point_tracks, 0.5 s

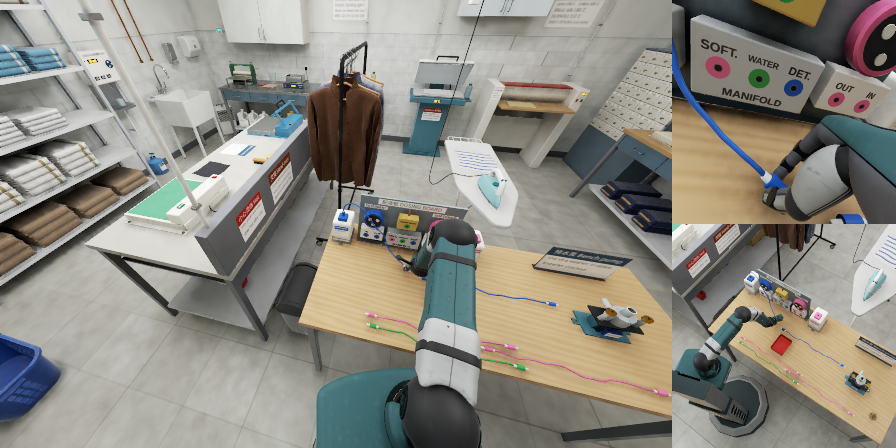R 346 209 1091, -23 54 81, 68 -51 53, 4, tips 15 32 124, 16 58 125, 6 44 69. Base. Camera 1726, 0 -72 -69
0: (419.4, 255.7, 0.993)
1: (404.8, 267.6, 1.084)
2: (407.4, 264.5, 1.097)
3: (0.015, 0.032, 0.124)
4: (0.016, 0.058, 0.125)
5: (0.006, 0.044, 0.069)
base: (0.000, 0.000, 0.000)

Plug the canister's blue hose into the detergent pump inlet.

0: (414.9, 252.2, 1.004)
1: (403.7, 266.9, 1.088)
2: (405.1, 264.0, 1.100)
3: (0.015, 0.037, 0.123)
4: (0.016, 0.054, 0.125)
5: (0.006, 0.045, 0.064)
